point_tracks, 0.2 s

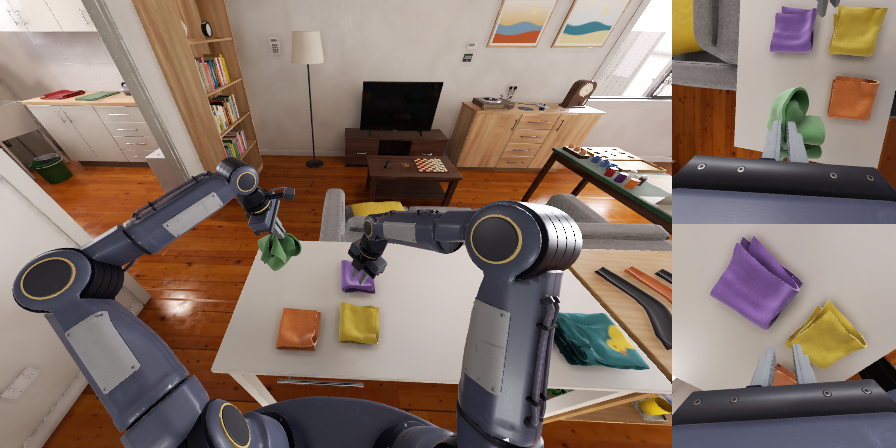R 74 170 721, -18 73 66, 62 60 -50, 22. L -165 26 661, 22 58 78, -2 80 -59, 7. Base. Camera 1595, 0 -75 -66
0: (368.3, 251.6, 0.643)
1: (353.5, 271.1, 0.732)
2: (362.4, 280.5, 0.711)
10: (259.7, 205.7, 0.568)
11: (278.5, 235.7, 0.653)
12: (280.0, 228.1, 0.669)
base: (0.000, 0.000, 0.000)

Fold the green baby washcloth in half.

0: (368.2, 251.6, 0.643)
1: (353.5, 271.1, 0.732)
2: (362.3, 280.5, 0.711)
10: (259.7, 205.7, 0.568)
11: (278.4, 235.8, 0.653)
12: (280.0, 228.1, 0.670)
